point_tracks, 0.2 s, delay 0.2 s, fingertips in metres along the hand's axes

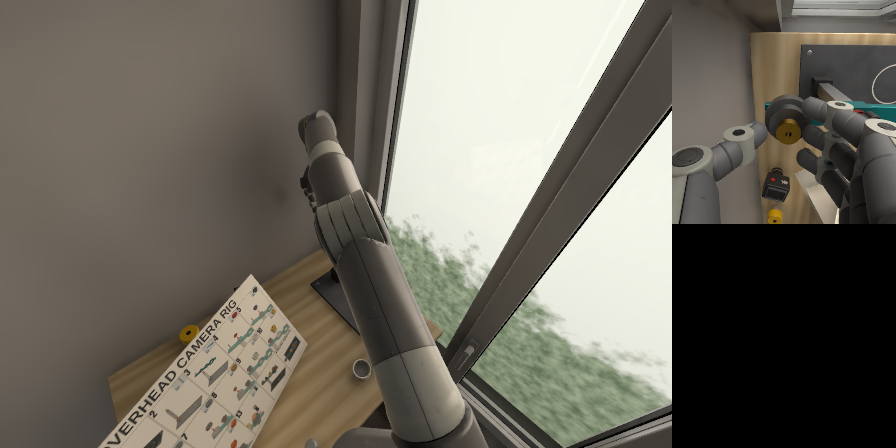R -50 -39 905, 0 76 65, 63 51 -59, 36, tips 0 -29 176, 30 26 177, 0 30 178, -30 26 177. Base. Camera 831, 0 -76 -65
0: (318.8, 180.1, 0.827)
1: (315.2, 207.3, 0.922)
2: (325.1, 215.4, 0.889)
3 thumb: (0.000, -0.029, 0.176)
4 index: (0.030, 0.026, 0.177)
5 middle: (0.000, 0.030, 0.178)
6 ring: (-0.030, 0.026, 0.177)
base: (0.000, 0.000, 0.000)

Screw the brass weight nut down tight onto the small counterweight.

0: (318.4, 182.5, 0.818)
1: (311.4, 212.1, 0.902)
2: (327.8, 212.1, 0.903)
3 thumb: (0.000, -0.030, 0.176)
4 index: (0.030, 0.027, 0.178)
5 middle: (0.000, 0.028, 0.178)
6 ring: (-0.030, 0.027, 0.178)
